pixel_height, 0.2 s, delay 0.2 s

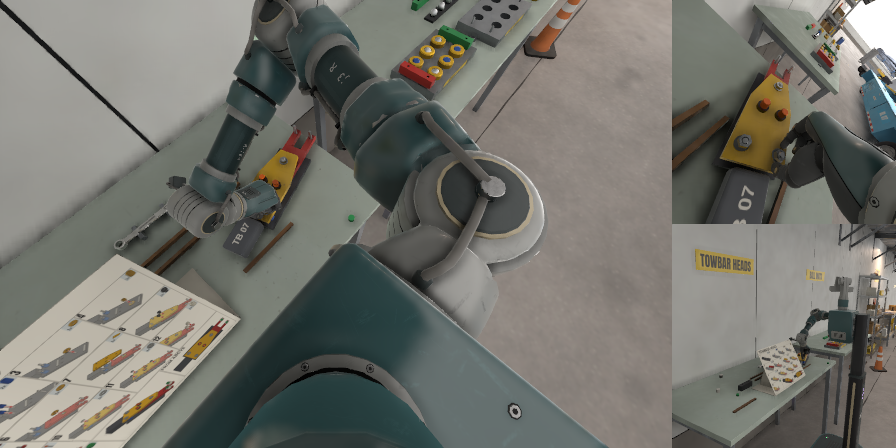R -185 574 263, 1 100 -1, 57 0 82, 13, tips 15 27 124, 15 67 125, 6 44 74, -10 40 66, -22 39 60. Base. Head -49 69. Camera 638, 0 93 36, 100 0 0

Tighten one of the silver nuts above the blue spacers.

R264208064500402501501t500500500i500500500m500500499r500500499l501500500 B500500500 E500500
